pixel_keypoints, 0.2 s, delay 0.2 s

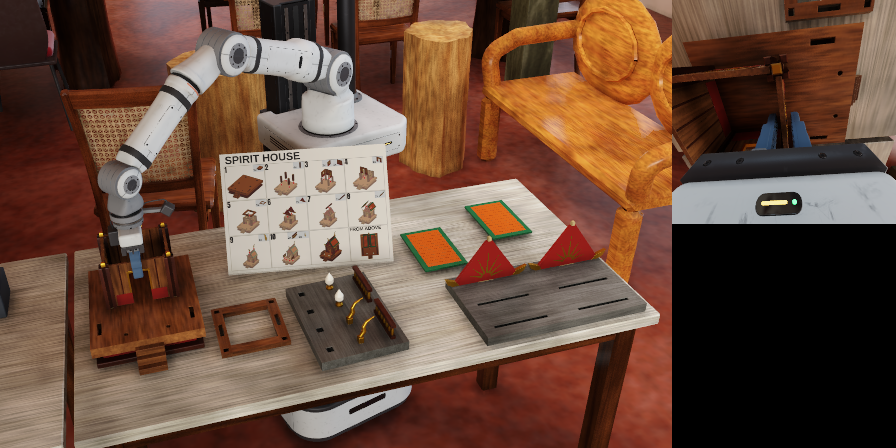R -440 100 1689, 2 85 52, 28 49 -82, 19. Base. Camera 1105, -2 -85 -52

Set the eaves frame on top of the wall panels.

R290465484299529485300543484 B500500500
